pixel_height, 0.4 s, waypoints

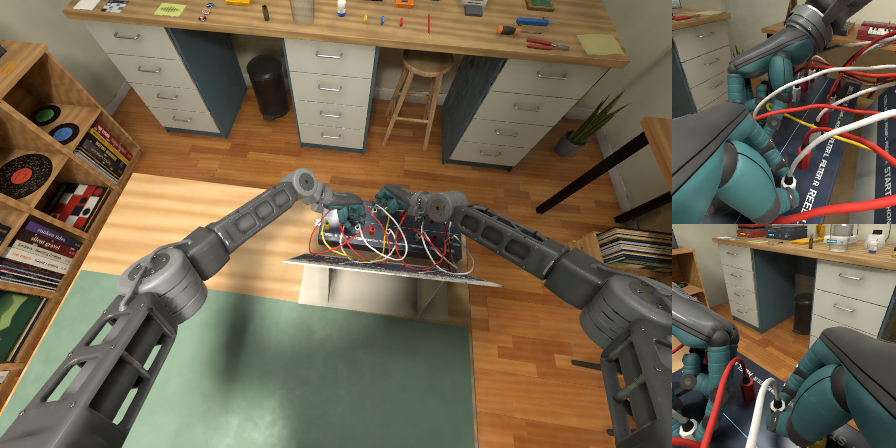R 120 721 381, -53 84 -13, -27 -2 96, 1, tips 17 35 124, 16 57 125, 7 45 63, -10 43 56. L 60 721 325, 30 83 -47, -83 -1 -55, 1, tips 15 -36 123, 17 -58 125, 6 -45 62, -10 -43 55. Base. Head 0 65. Camera 794, 0 91 42, 100 0 0

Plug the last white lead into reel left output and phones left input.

R375209073500500500499t500513495i502488495m500500501r500500500 L356226073500500500499t503477491i504524489m500500502r500501503 B500500500 E501500
